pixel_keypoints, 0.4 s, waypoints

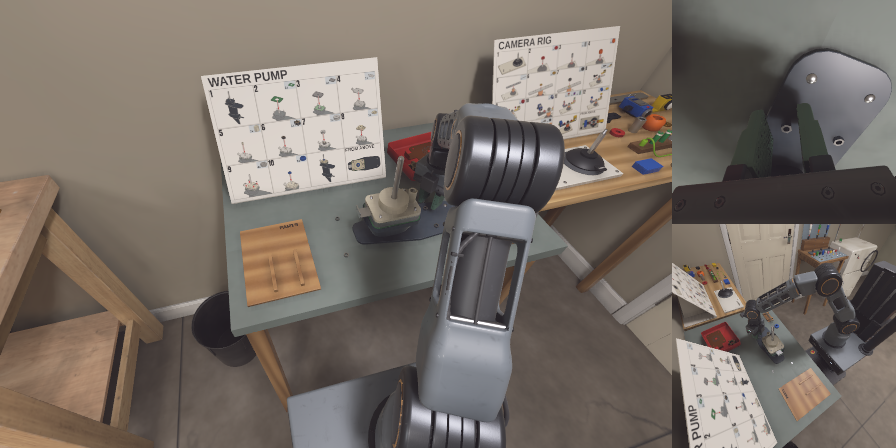R 235 -63 797, 0 66 75, 71 53 -46, 26. Base. Head -14 49. Camera 590, 0 -66 -75

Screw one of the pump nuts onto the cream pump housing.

R603409512589463504595470519
